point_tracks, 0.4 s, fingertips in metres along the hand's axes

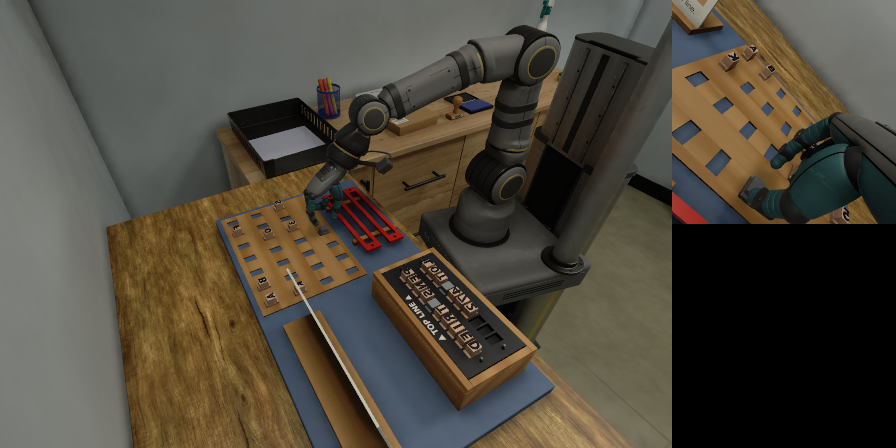R -26 -15 763, 2 76 65, -89 31 -34, 10, tips 20 20 105, 18 58 106, 5 28 69. Base. Camera 550, -1 -76 -65
0: (319.7, 164.4, 0.685)
1: (329.0, 213.2, 0.768)
2: (315.5, 217.8, 0.758)
3 thumb: (0.020, 0.020, 0.105)
4 index: (0.018, 0.058, 0.106)
5 middle: (0.005, 0.028, 0.069)
base: (0.000, 0.000, 0.000)

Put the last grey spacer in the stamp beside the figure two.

0: (318.6, 167.1, 0.693)
1: (327.7, 215.3, 0.776)
2: (314.3, 219.9, 0.765)
3 thumb: (0.019, 0.020, 0.104)
4 index: (0.018, 0.057, 0.106)
